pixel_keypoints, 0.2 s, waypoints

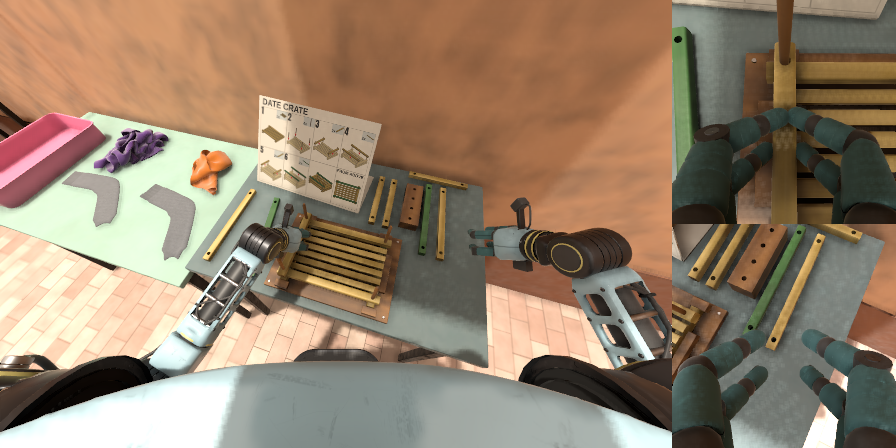R 359 36 573, -9 -4 100, 99 -13 8, 29, tips 19 -23 131, 19 22 131, -19 22 131, -19 -23 131. L -118 36 706, 17 -2 98, 95 26 -16, 0, tips 19 10 127, 19 -4 126, -19 -16 130, -19 17 130. Base. Head 0 57. Camera 1488, 0 -54 -84

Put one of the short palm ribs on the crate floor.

R688528502636522502652518501i500500500m500501500r500500500 L444521502469521497451513506t500517504i500477506m500487501r500512501 B500500500
